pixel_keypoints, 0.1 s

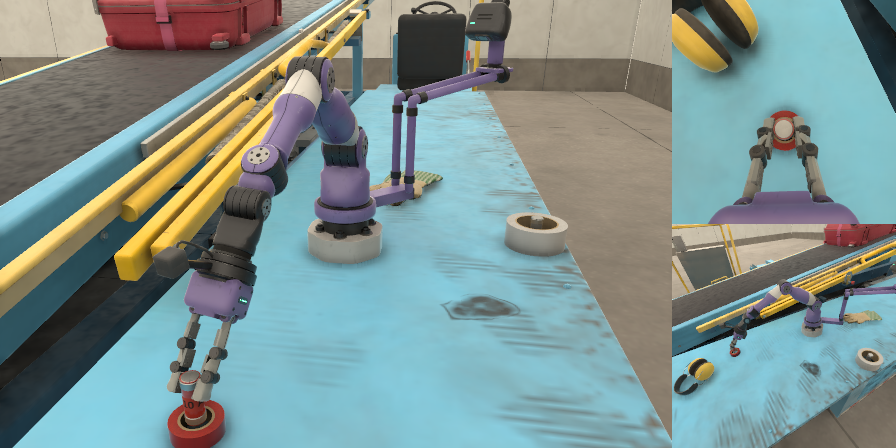R -157 172 581, -25 94 -23, -90 -15 40, 21. Camera 1186, -1 -93 -36

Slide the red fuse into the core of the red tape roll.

R390588506368753510346740503
